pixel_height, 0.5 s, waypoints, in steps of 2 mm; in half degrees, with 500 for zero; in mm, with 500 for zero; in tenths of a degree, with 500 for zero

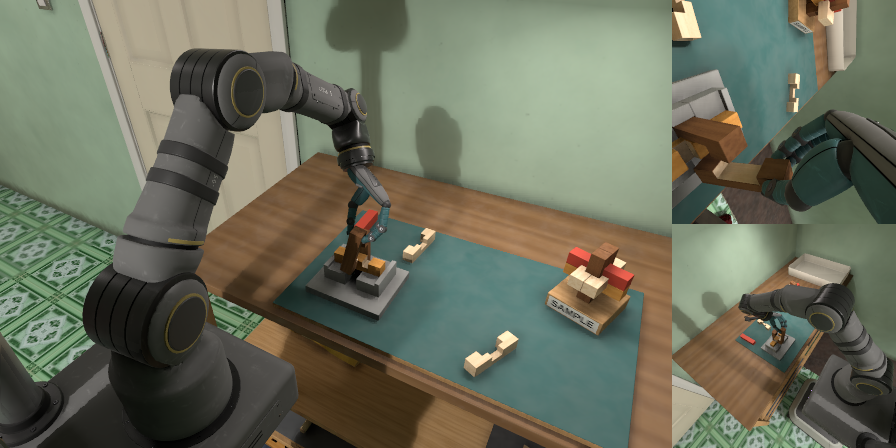R 21 488 655, -40 82 -41, 85 18 -49, 18, tips 11 24 104, 17 54 106, 3 55 106. Base. Camera 1462, -2 58 81, 100 4 0

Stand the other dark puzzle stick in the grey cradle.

R360236482495505495485t502524491i500486496m500491496 B500500500
